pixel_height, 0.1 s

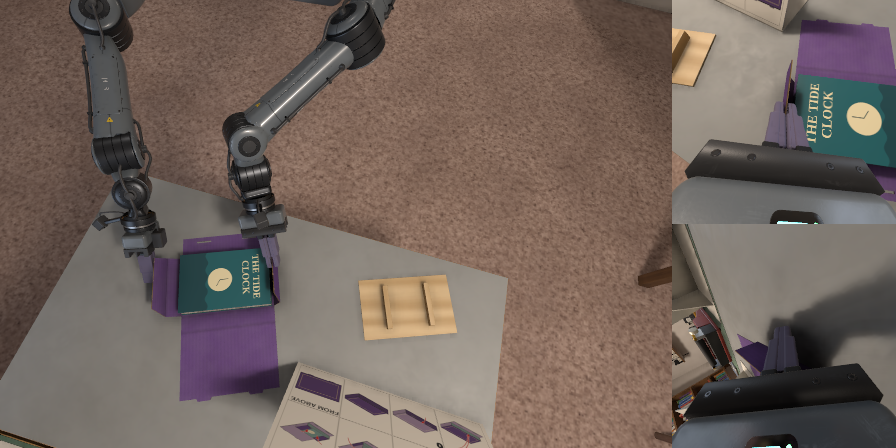R -380 867 209, 3 69 -72, -9 72 69, 0. L -95 820 240, 19 69 -70, -98 14 -13, 5. Base. Camera 890, 5 93 37, 100 -6 0

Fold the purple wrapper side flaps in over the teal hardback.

R150276022500500500501 L269259072501500495495 B500500500
